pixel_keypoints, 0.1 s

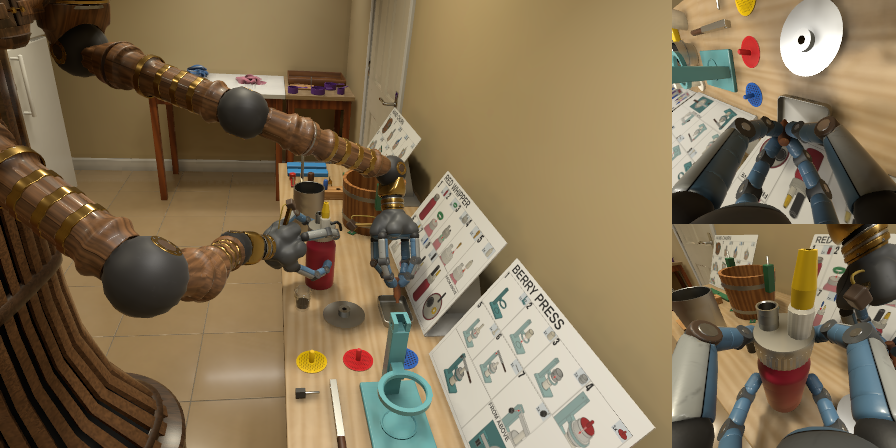R -47 53 1277, 63 -1 77, 31 92 -25, 96, tips 0 -58 178, 58 1 178, 5 57 178, -56 -6 178. L 152 143 1208, 4 99 -13, -81 10 58, 13, tips 0 16 178, 16 0 178, 0 -16 178, -16 0 178. Base. Camera 783, 6 -88 -47

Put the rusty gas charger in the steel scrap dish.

R450532501476503499487555502t502520494i472481490m478473491r525523491 L555527511554597508561596514t500492496i488499493m500511494r513500493 B500500500
